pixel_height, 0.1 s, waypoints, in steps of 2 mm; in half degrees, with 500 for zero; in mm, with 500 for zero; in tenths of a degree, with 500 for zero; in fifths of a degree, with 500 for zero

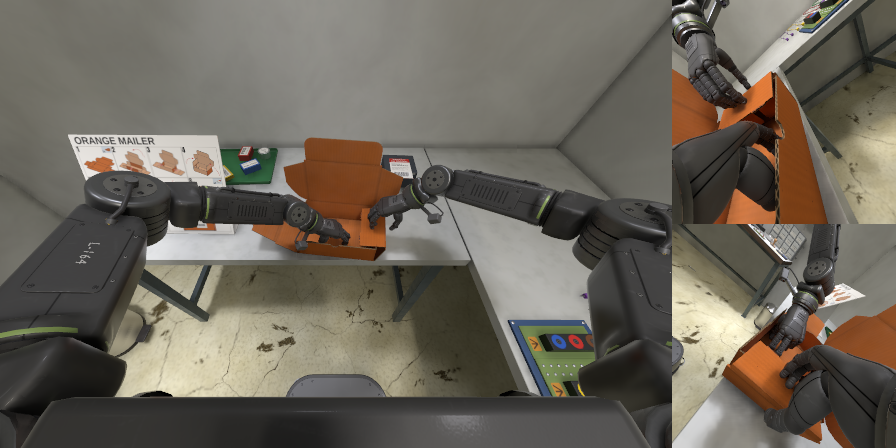R 138 516 402, -4 100 1, -99 -4 12, 38, tips 13 15 104, 17 71 106, 4 62 103, -11 64 102, -23 66 92. L -8 585 378, 1 100 0, -98 1 -21, 48, tips 12 -11 105, 20 -70 105, 5 -73 106, -8 -33 55, -18 -33 50. Base. Head 0 52. Camera 1450, 0 78 62, 100 0 0

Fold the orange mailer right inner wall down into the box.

R383229458500498495496t500500500i501488500m499504504r500500500l499500500 L332247427500499501496t502501500i500500500m500509499r500500500l500500500 B500500500 E503498
